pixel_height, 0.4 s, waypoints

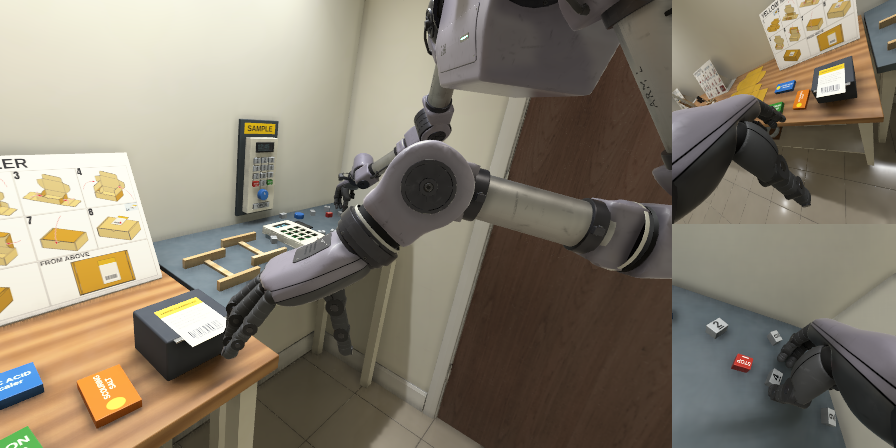R 75 405 1394, 1 100 0, -40 0 92, 35, tips 15 22 125, 23 72 126, 5 72 125, -11 40 66, -27 38 60. L -14 255 334, 0 100 0, 100 0 -4, 96, tips 15 12 123, 26 -105 124, 5 -106 125, -16 -106 122, -40 -102 103. Base. Camera 443, 4 32 94, 99 -13 0

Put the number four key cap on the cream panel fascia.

R340210024500500500495t500504500i500496500m500497500r500500500l500500500 L292337188 B500500500
